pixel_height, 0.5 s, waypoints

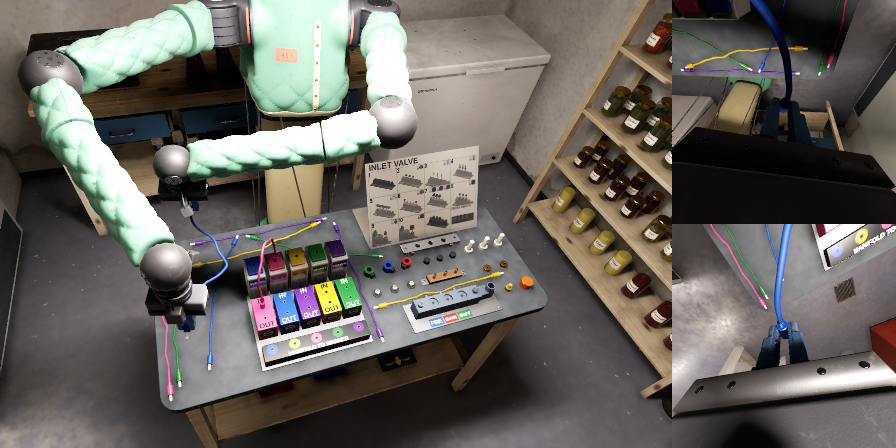R -256 896 459, 0 100 -2, 100 0 5, 13. L -317 897 803, -3 96 28, -100 0 -9, 13. Base. Camera 1210, 6 76 65, 100 -8 0

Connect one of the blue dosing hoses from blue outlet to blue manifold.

R207308347552543492487 L229215347447534503487 B500500500
